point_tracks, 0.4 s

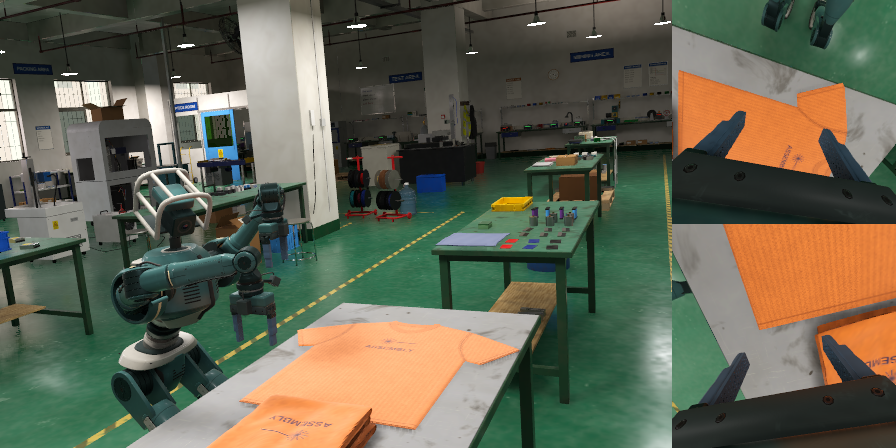R -206 295 1595, 8 98 17, 88 1 -47, 93. L -183 111 1922, 9 98 16, 37 -18 91, 94. Base. Camera 1512, -9 -98 -16
0: (250.2, 292.5, 1.575)
1: (237.5, 335.3, 1.622)
2: (273.5, 339.4, 1.568)
10: (272.0, 220.6, 1.903)
11: (284.3, 254.3, 1.974)
12: (267.4, 263.0, 1.870)
base: (0.000, 0.000, 0.000)

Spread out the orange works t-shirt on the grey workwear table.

0: (255.9, 299.9, 1.574)
1: (245.0, 342.8, 1.619)
2: (277.7, 346.5, 1.570)
10: (289.9, 221.2, 1.945)
11: (297.1, 254.7, 2.014)
12: (290.1, 262.2, 1.914)
